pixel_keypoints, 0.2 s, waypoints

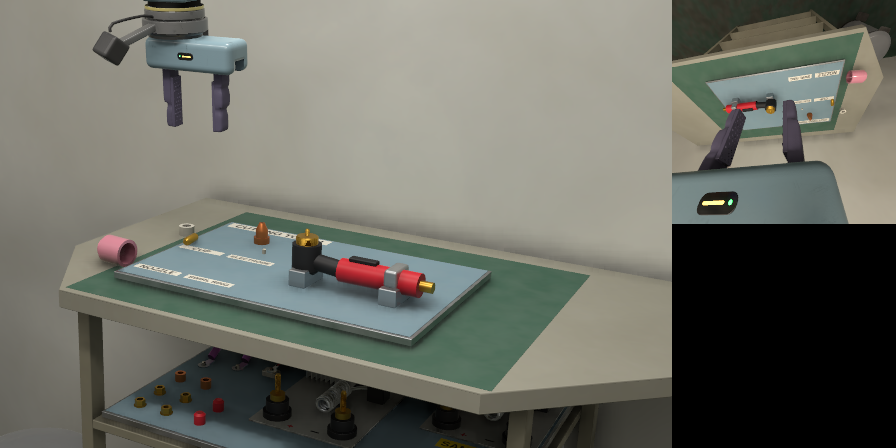R -173 -120 1090, -1 94 33, -91 -14 38, 46. Camera 443, 4 -96 -28

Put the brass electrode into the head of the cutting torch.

R339208544367369547321361543
